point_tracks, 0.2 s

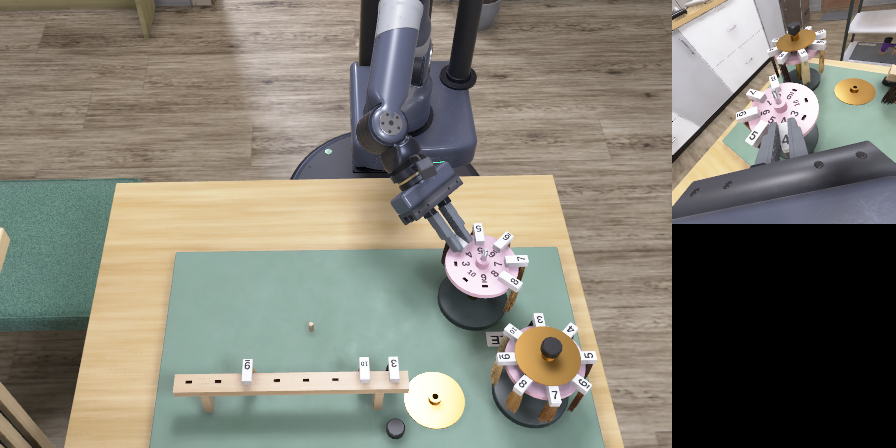R 204 27 1228, 58 81 7, -72 55 -42, 14. Base. Camera 1144, 0 -60 -80
0: (417.1, 180.1, 1.219)
1: (465.2, 233.9, 1.235)
2: (451.9, 245.3, 1.221)
base: (0.000, 0.000, 0.000)

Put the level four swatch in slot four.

0: (427.9, 173.1, 1.228)
1: (468.8, 233.0, 1.236)
2: (455.5, 241.1, 1.226)
